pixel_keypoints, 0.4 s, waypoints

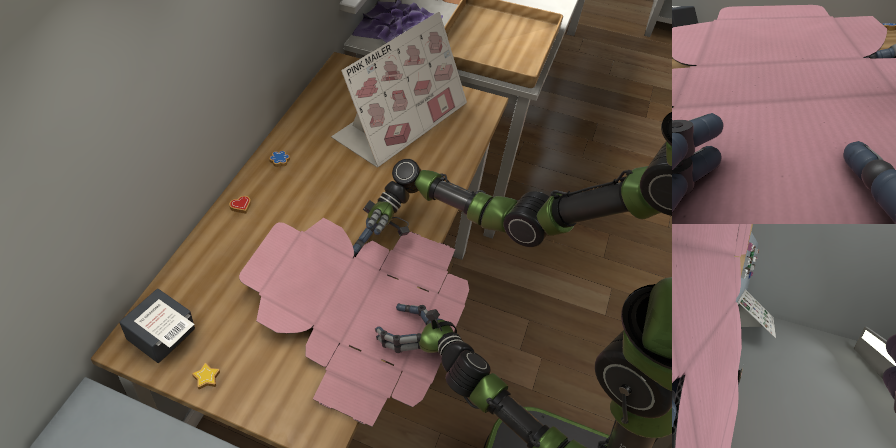R 63 47 1689, -44 59 -67, 39 -54 -74, 126, tips 0 -78 144, 12 74 147, -12 74 147. L 133 229 1616, -83 -22 51, 54 -55 64, 80, tips 0 49 145, 12 -48 147, -12 -49 146. Base. Camera 2156, 0 -67 -75

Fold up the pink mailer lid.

R550479497518539483557500498t500504501i500500500m500500500 L600668503564627502545665505t500501500i500500500m500501502 B500499500
